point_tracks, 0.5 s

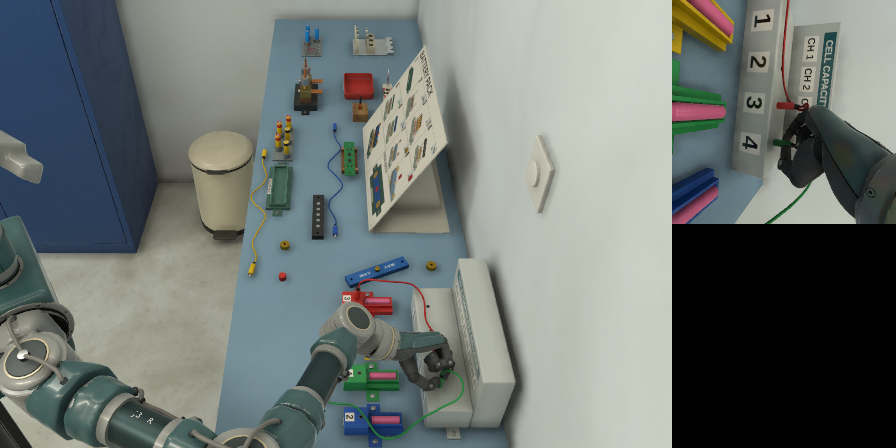R 188 284 1103, 54 84 11, 70 -52 50, 0, tips 15 40 105, 18 60 110, 6 45 63, -10 43 56, -22 41 51. Base. Camera 1040, 1 -72 -69
0: (406.0, 328.2, 1.090)
1: (438.3, 387.4, 1.099)
2: (445.2, 380.1, 1.108)
3: (0.015, 0.040, 0.105)
4: (0.018, 0.060, 0.110)
5: (0.006, 0.045, 0.063)
6: (-0.010, 0.043, 0.056)
7: (-0.022, 0.041, 0.051)
base: (0.000, 0.000, 0.000)

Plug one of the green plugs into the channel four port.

0: (407.7, 327.1, 1.090)
1: (437.0, 389.4, 1.094)
2: (449.0, 376.9, 1.112)
3: (0.017, 0.025, 0.107)
4: (0.017, 0.068, 0.107)
5: (0.006, 0.044, 0.071)
6: (-0.010, 0.042, 0.061)
7: (-0.021, 0.040, 0.057)
